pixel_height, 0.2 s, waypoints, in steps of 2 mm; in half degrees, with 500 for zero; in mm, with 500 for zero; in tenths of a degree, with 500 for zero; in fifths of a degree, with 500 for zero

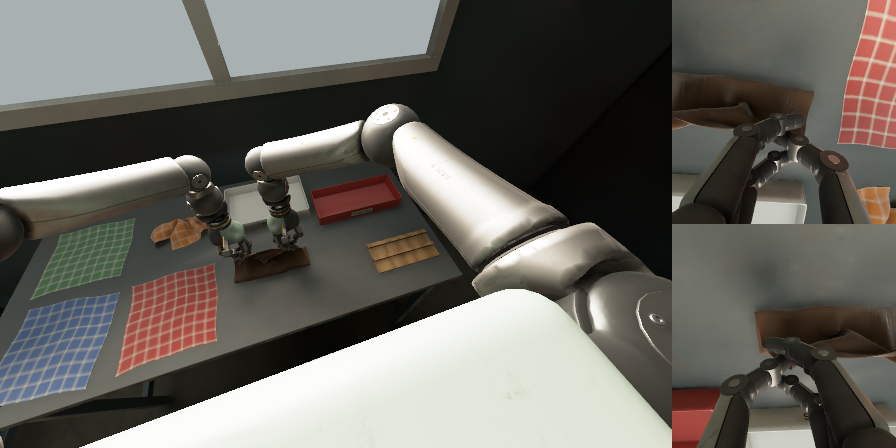R -150 636 383, 3 99 -11, -95 0 -32, 0, tips 0 -1 142, 23 -10 140, 0 14 149, -23 -12 140. L -304 633 338, 4 99 -11, -95 0 -31, 0, tips 0 2 143, 23 12 140, 0 -13 149, -23 11 140. Base. Head -18 54. Camera 1550, 0 81 59, 100 0 0

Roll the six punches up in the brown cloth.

R289239448503500501501t500517489i500500500m500477490r500499500 L241250449505500501501t500479487i500501499m500523491r500500500 B500500500 E499500
